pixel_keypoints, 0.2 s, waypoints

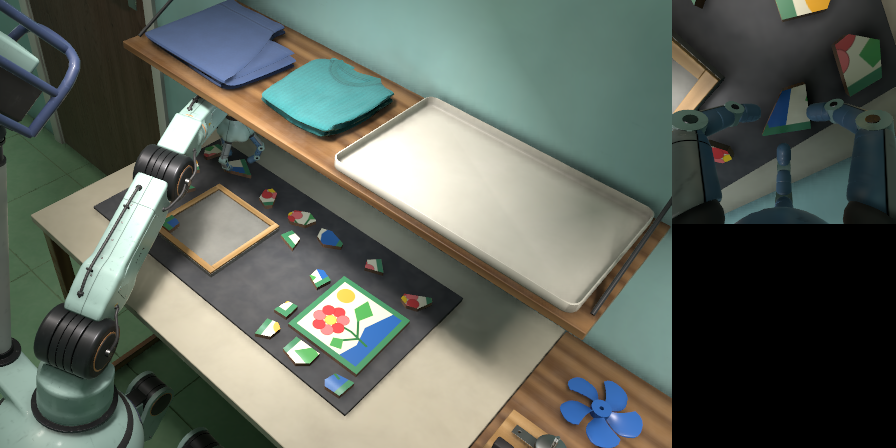R -267 -169 1799, -8 72 68, 38 -61 69, 57, tips 0 -36 137, 31 18 138, -32 18 138. Base. Camera 1178, 7 -72 -69

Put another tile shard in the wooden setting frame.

R399350499394416501406394498t500501500i501500500m500500500 B513510501
